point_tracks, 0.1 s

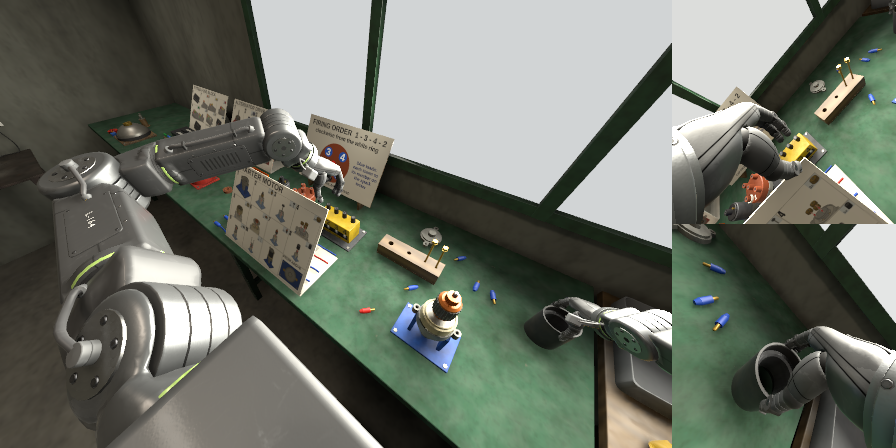R 568 248 567, 0 71 70, 48 -62 62, 74, tips 12 -2 104, 20 85 105, 5 84 106, -8 34 48, -18 34 43. L -19 -74 567, 0 71 71, -76 46 -45, 36, tips 12 -15 104, 20 -64 105, 5 -64 105, -9 -34 56, -17 -33 50. Base. Camera 665, 0 -71 -71
0: (598.7, 298.4, 0.482)
1: (562.1, 338.2, 0.538)
2: (557.0, 305.2, 0.596)
3: (0.012, -0.002, 0.104)
4: (0.020, 0.085, 0.105)
5: (0.005, 0.084, 0.106)
6: (-0.008, 0.034, 0.048)
7: (-0.018, 0.034, 0.043)
10: (325.9, 149.4, 0.482)
11: (318.7, 198.5, 0.554)
12: (335.9, 189.6, 0.580)
13: (0.012, -0.015, 0.104)
14: (0.020, -0.064, 0.105)
15: (0.005, -0.064, 0.105)
16: (-0.009, -0.034, 0.056)
17: (-0.017, -0.033, 0.050)
base: (0.000, 0.000, 0.000)

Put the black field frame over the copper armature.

0: (602.7, 295.8, 0.474)
1: (564.7, 333.6, 0.534)
2: (560.1, 305.5, 0.583)
3: (0.015, 0.044, 0.096)
4: (0.018, 0.063, 0.108)
5: (0.005, 0.061, 0.104)
6: (-0.009, 0.035, 0.047)
7: (-0.018, 0.035, 0.043)
10: (325.3, 149.4, 0.481)
11: (318.2, 198.6, 0.553)
12: (335.6, 189.6, 0.579)
13: (0.012, -0.014, 0.104)
15: (0.005, -0.064, 0.106)
